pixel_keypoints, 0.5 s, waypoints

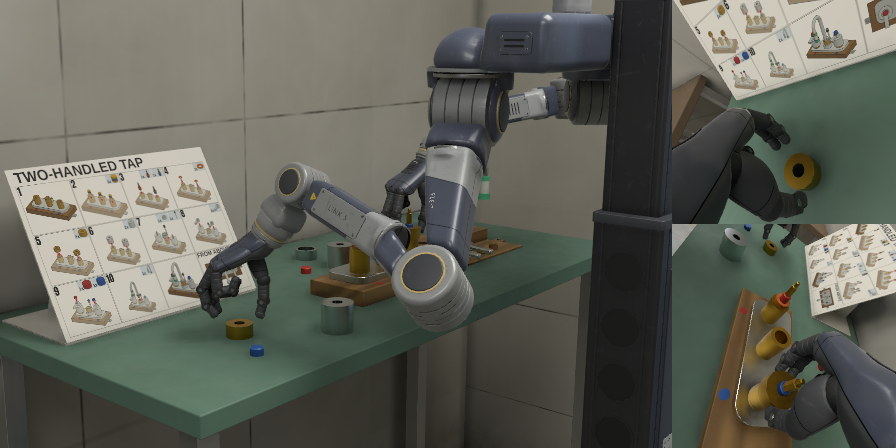R 147 8 1839, 0 98 20, -86 10 -49, 38, tips 15 21 124, 24 73 125, 6 73 125, -10 43 56, -22 42 51. L -160 138 1494, 0 98 20, 98 4 -18, 59, tips 15 -10 124, 24 -83 125, 7 -84 125, -10 -40 66, -21 -39 59. Base. Camera 487, 0 -98 -20

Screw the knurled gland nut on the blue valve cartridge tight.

R572416500582505491561505509t503527492i498485497m500487496r500499500l500500500 L400518500423627500379623500t500500500i500500500m500500500r500500500l500500500 B500500500
